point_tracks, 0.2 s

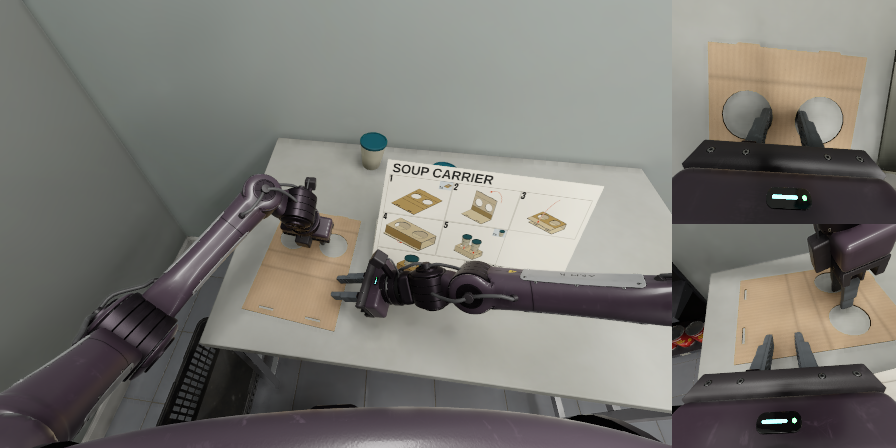R 10 142 679, -78 13 62, 32 -76 56, 30. L -58 37 787, 7 32 94, 97 19 -14, 39. Base. Camera 1510, 0 -59 -80
0: (386.7, 286.3, 0.605)
1: (335.8, 296.5, 0.665)
2: (342.7, 276.8, 0.693)
10: (304.8, 222.1, 0.674)
11: (323.7, 239.6, 0.783)
12: (301.6, 235.0, 0.792)
base: (0.000, 0.000, 0.000)

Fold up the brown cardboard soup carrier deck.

0: (384.5, 288.0, 0.615)
1: (334.6, 298.0, 0.675)
2: (341.5, 278.5, 0.703)
10: (305.6, 216.8, 0.674)
11: (324.6, 239.0, 0.779)
12: (299.8, 233.8, 0.788)
